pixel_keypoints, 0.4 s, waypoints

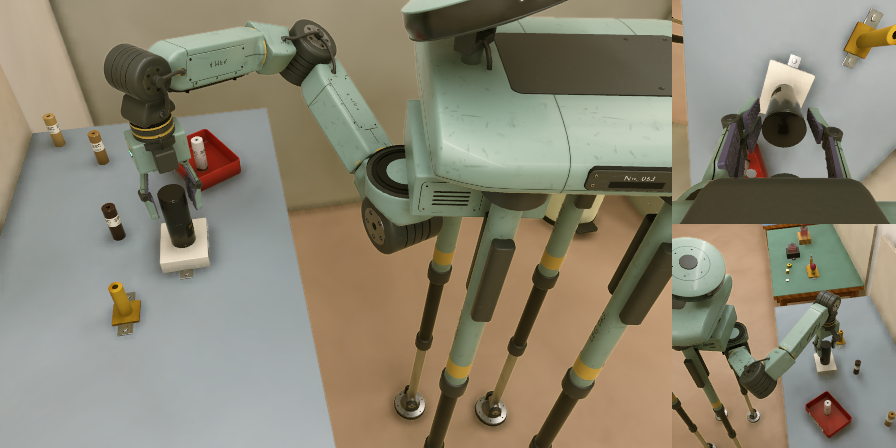R -279 -38 958, 0 71 70, -87 35 -36, 60. Base. Camera 767, 0 -71 -70

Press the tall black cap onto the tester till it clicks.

R317345462362421471304451461 B500500500
